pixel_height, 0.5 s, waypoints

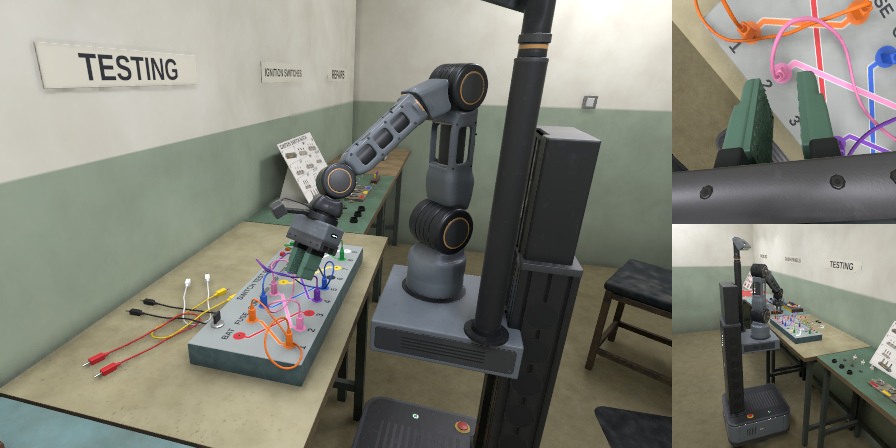R -63 361 728, -35 87 -35, -72 -1 69, 21. Base. Camera 532, 1 34 94, 100 -2 0

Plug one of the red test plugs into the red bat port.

R306296143499569500500 B500500500
